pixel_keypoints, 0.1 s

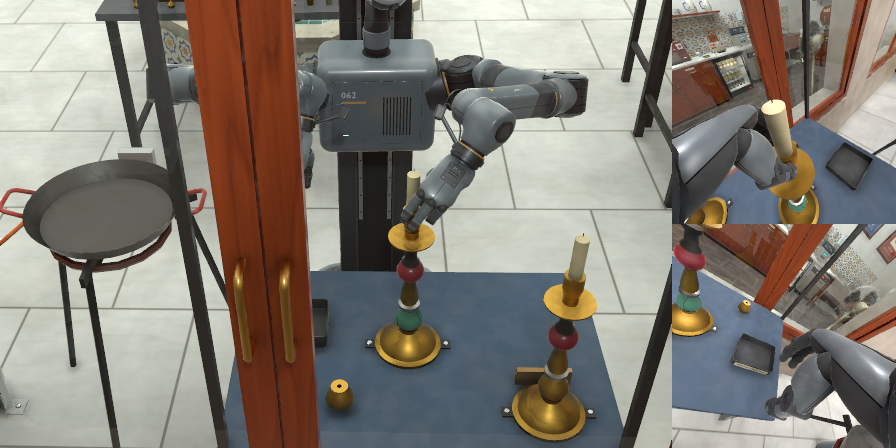R -78 -69 1824, 3 79 61, -34 58 -74, 60, tips 17 8 123, 27 85 125, 6 85 124, -13 40 67. L 146 -20 1579, -39 59 71, 43 -57 70, 28, tips 16 -25 123, 26 -69 124, 6 -69 124, -13 -40 61. Base. Camera 1314, -3 -79 -61

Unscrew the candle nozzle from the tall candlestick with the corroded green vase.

R461382500470436501456468499t500500500i500500500m500500500r500500500 L608413511575475497575491502t504472491i499512496m500513495r500500498 B500500500
